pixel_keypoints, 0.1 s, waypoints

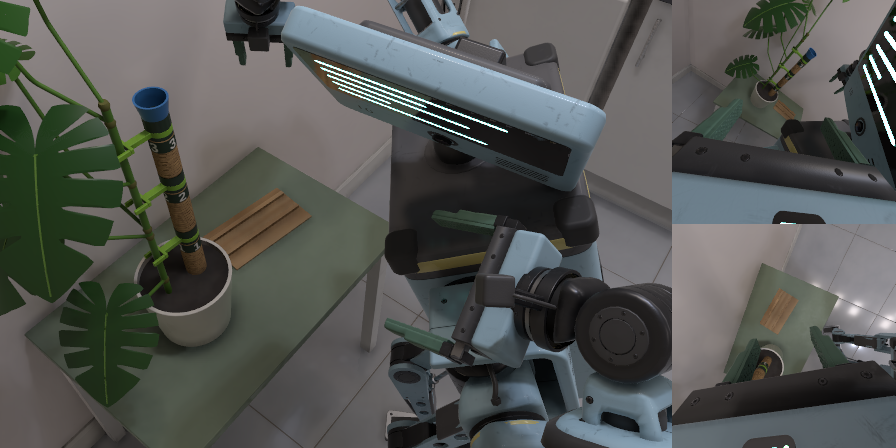R -125 -294 1084, -2 36 93, 100 4 1, 70. L 88 49 612, -67 -15 72, 42 -88 21, 110. Base. Camera 1226, 2 -64 -77

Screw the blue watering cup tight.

R426183502407249502458251502 L693615499610486500560660500
